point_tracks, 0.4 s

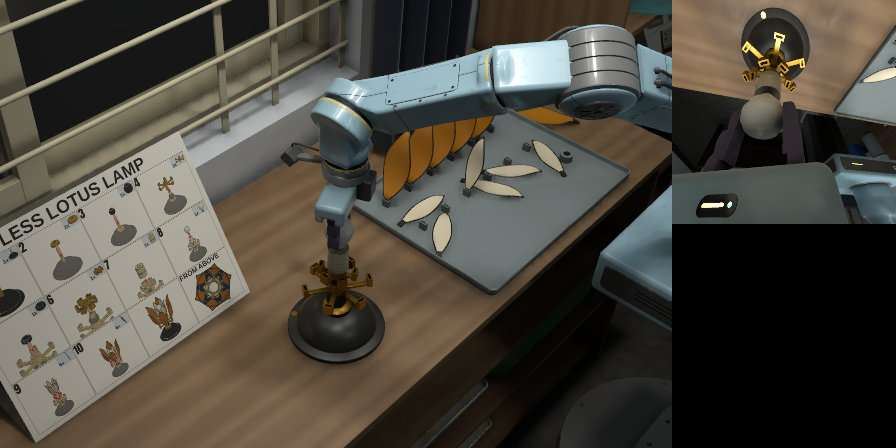R 11 -6 1367, -2 74 67, 31 -63 71, 42. Base. Camera 1139, 2 -74 -67
0: (345.1, 155.6, 1.286)
1: (336.2, 232.1, 1.344)
2: (348.8, 205.9, 1.389)
base: (0.000, 0.000, 0.000)

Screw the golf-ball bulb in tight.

0: (349.2, 159.4, 1.286)
1: (336.5, 231.9, 1.351)
2: (357.7, 213.1, 1.383)
